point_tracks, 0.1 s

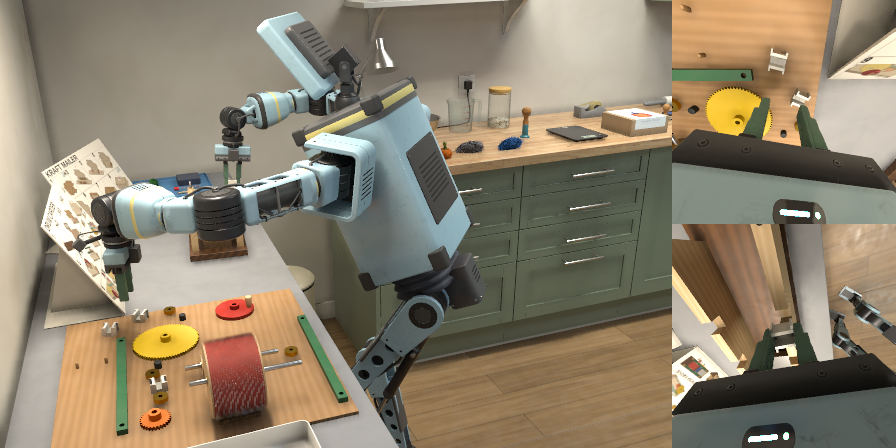R -338 -135 2166, -5 97 25, 97 -1 23, 26. L -494 159 1568, 4 93 36, -7 -35 93, 39. Base. Camera 1620, -4 -93 -36
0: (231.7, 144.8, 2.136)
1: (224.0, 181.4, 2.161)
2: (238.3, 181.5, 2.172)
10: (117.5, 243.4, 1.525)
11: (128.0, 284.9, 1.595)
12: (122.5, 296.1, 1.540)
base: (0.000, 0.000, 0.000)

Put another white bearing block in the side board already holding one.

0: (231.5, 144.8, 2.136)
1: (228.0, 181.5, 2.164)
2: (234.2, 181.5, 2.169)
10: (102.9, 256.1, 1.517)
11: (114.1, 297.2, 1.587)
12: (108.1, 308.9, 1.533)
